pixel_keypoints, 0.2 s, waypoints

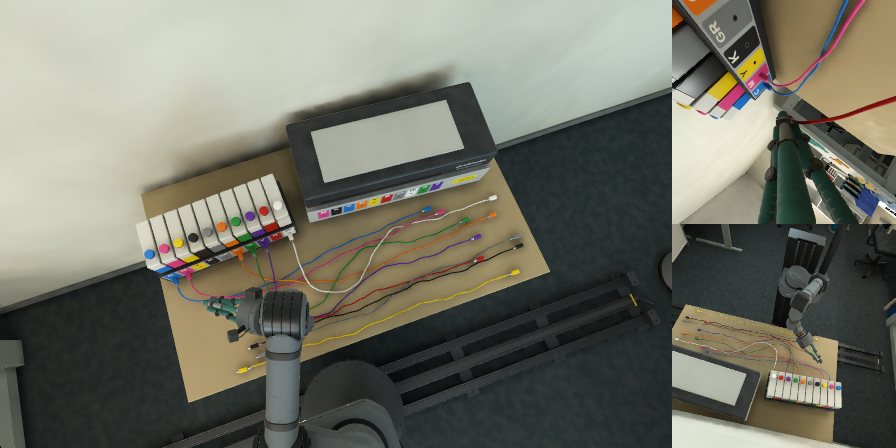R -360 231 1165, -88 -8 48, 43 34 84, 15. Base. Camera 1303, -1 -27 -96

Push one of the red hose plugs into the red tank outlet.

R418621505385600515390603503 B500500500
